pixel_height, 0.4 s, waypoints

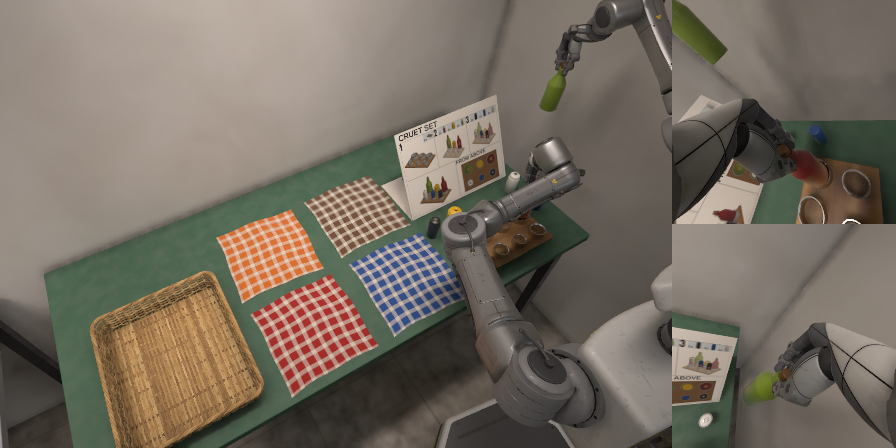R 651 723 1161, 0 100 -4, 1 4 100, 13, tips 16 33 134, 25 63 135, 6 63 135, -11 58 131. L 601 987 954, 0 100 0, -35 0 -94, 13, tips 15 -31 134, 25 -60 136, 6 -59 136, -11 -53 131. Base. Camera 1165, -1 78 63, 100 1 0

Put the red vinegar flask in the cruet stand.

R562066443500500500487t493519493i498488495m500492496r500500500 L534182176502500498487t501478493i496516493m500506497r500500500 B500500500
